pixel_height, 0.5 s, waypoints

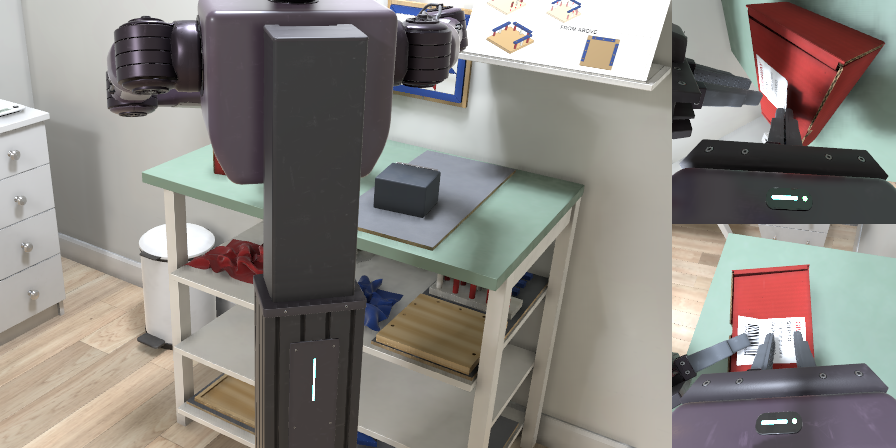R -108 623 1885, -57 82 12, 23 2 97, 26. L -131 641 1819, -24 57 79, -18 77 -61, 0. Base. Camera 730, 2 42 91, 100 -4 0

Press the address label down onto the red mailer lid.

R278139076501505499500 L271142090500500500499 B500500500
